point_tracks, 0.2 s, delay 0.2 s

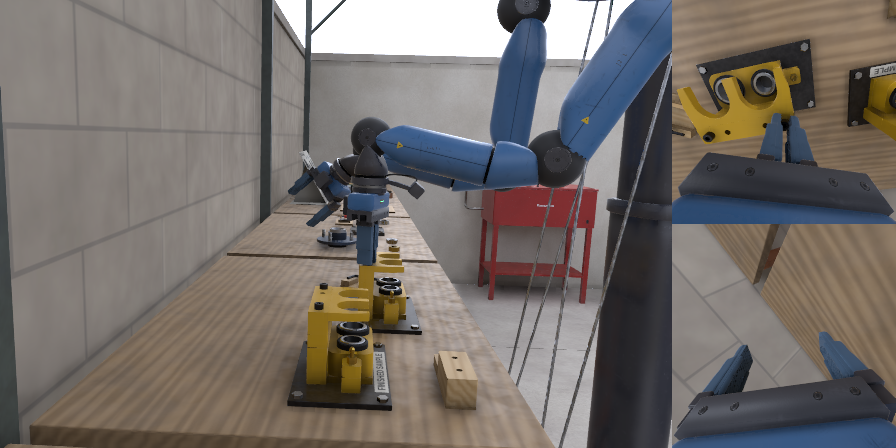R -83 -45 1485, -73 60 34, 48 79 -38, 94. L 58 62 1096, -3 99 15, -41 12 -90, 11. Base. Camera 348, 3 -99 -15
0: (336.5, 175.8, 1.445)
1: (292.4, 188.1, 1.507)
2: (312.7, 222.9, 1.464)
10: (368.3, 192.7, 1.079)
11: (362.7, 257.6, 1.082)
12: (368.7, 254.7, 1.110)
base: (0.000, 0.000, 0.000)

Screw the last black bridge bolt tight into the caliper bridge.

0: (336.8, 175.6, 1.445)
1: (292.6, 187.9, 1.507)
2: (312.9, 222.7, 1.464)
10: (369.5, 192.4, 1.078)
11: (361.8, 256.0, 1.093)
12: (371.9, 255.8, 1.098)
